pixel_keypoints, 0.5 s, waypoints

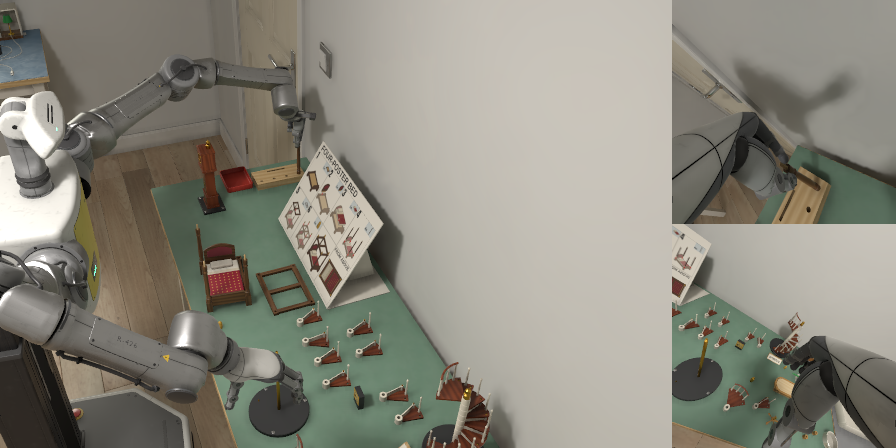R -140 320 1286, -3 77 63, 97 -14 21, 104, tips 9 -10 133, 25 112 135, 7 113 135, -11 113 131. L -125 -275 2262, -3 77 64, -17 62 -76, 8, tips 16 -34 135, 16 -69 136, 7 -47 80, -11 -43 71. Base. Camera 1376, 3 -77 -63

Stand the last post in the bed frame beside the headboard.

R423691500 L461327500461377501463372498t501493499i501505499m500500499r500500499 B500500500
